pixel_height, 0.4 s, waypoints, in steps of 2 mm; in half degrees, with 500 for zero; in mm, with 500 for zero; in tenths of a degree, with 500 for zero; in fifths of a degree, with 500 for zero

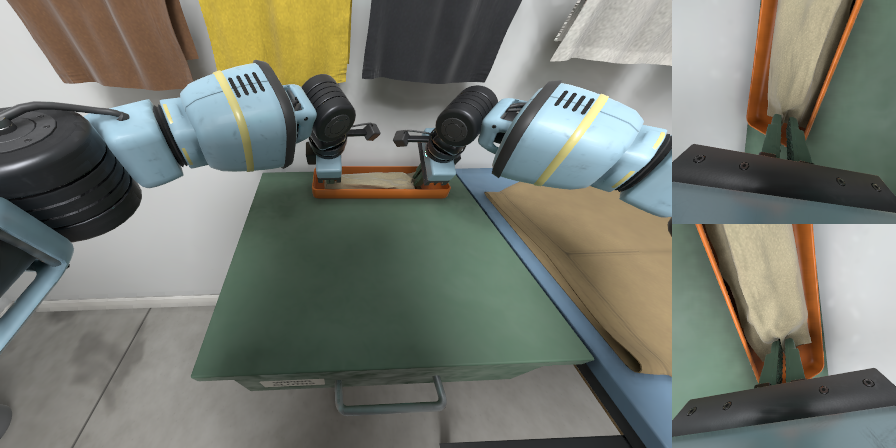R 208 320 481, -2 88 47, -2 -47 88, 6. L -14 302 466, 0 88 48, 2 48 -88, 9. Base. Head 0 45. Camera 1153, 0 71 71, 100 0 0

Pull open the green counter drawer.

R417178416500500500509 L329175426500500500505 E500499
